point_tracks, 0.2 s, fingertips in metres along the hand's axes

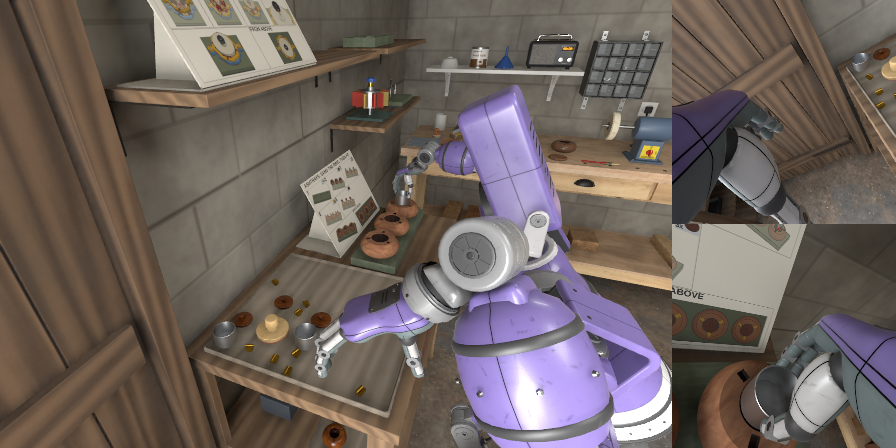R 277 -127 1495, 1 88 48, -51 -41 76, 51, tips 15 14 124, 24 81 125, 6 80 125, -10 43 56. L 47 180 477, 2 87 49, 98 9 -20, 96, tips 15 12 123, 21 -106 124, 4 -106 125, -13 -107 122. Base. Camera 1592, -2 -87 -49
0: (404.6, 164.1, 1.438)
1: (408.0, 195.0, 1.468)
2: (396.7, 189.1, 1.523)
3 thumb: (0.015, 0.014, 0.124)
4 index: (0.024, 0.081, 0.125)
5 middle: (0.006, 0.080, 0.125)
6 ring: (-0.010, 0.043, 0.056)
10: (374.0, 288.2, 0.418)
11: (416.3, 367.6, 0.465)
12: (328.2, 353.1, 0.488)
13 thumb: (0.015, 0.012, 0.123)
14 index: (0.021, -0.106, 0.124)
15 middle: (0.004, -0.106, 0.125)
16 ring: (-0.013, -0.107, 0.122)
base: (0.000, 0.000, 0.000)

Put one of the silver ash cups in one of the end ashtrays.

0: (404.6, 165.1, 1.440)
1: (406.7, 195.3, 1.476)
2: (397.8, 190.6, 1.519)
3 thumb: (0.016, 0.037, 0.120)
4 index: (0.022, 0.069, 0.124)
5 middle: (0.006, 0.068, 0.122)
6 ring: (-0.010, 0.042, 0.056)
10: (374.0, 288.3, 0.418)
11: (416.3, 367.7, 0.465)
12: (328.2, 353.2, 0.488)
